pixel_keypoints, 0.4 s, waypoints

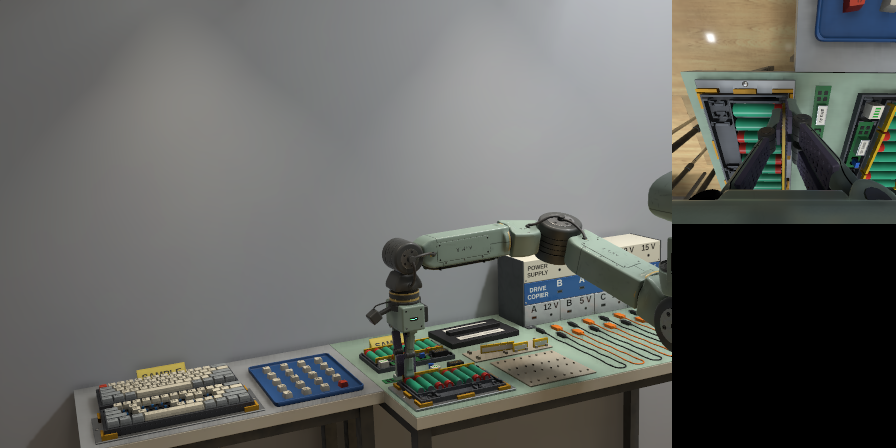R 152 307 1679, 6 98 17, -35 -14 92, 3. Camera 1453, -6 -98 -18

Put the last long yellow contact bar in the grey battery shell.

R569623501575707497567699505
